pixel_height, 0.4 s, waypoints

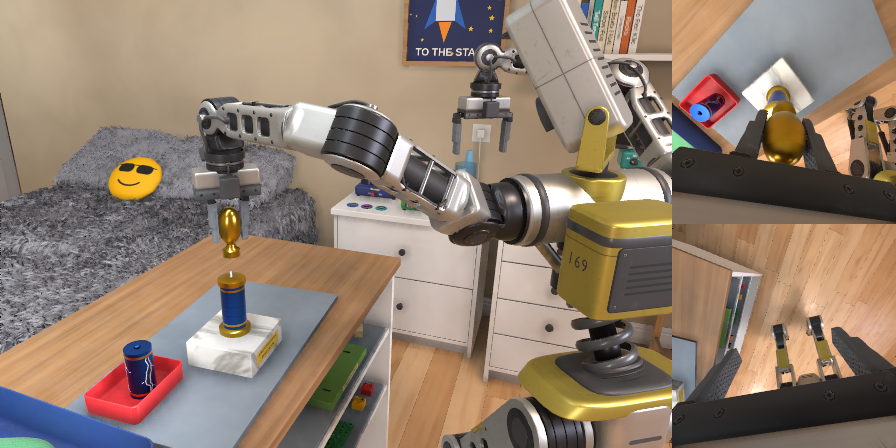R 345 242 1222, 0 100 0, 98 0 21, 110. L -191 326 865, 0 100 0, 94 0 34, 40. Base. Camera 568, 0 34 94, 100 0 0

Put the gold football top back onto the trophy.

R479147326 L228243234500493500461 B500500500
